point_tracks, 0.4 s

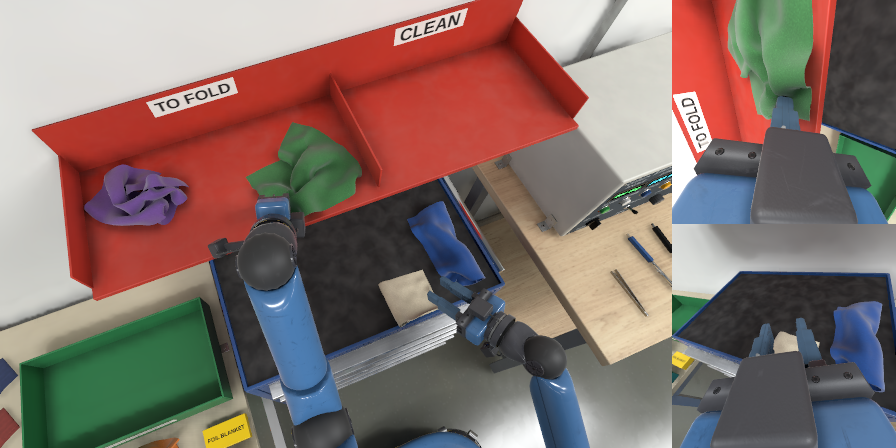R 220 141 854, -69 -44 58, 69 -66 31, 34. L -101 -30 736, -4 -35 93, 6 93 36, 0. Base. Camera 991, -2 -44 -90
0: (490.1, 322.6, 0.785)
1: (430.9, 298.6, 0.846)
2: (446.3, 280.6, 0.863)
10: (273.4, 230.9, 0.623)
11: (280.5, 211.6, 0.739)
12: (279.3, 201.2, 0.732)
base: (0.000, 0.000, 0.000)

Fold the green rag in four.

0: (489.6, 322.5, 0.786)
1: (430.6, 298.4, 0.847)
2: (446.0, 280.5, 0.863)
10: (255.2, 251.7, 0.611)
11: (276.7, 230.2, 0.727)
12: (277.4, 218.8, 0.719)
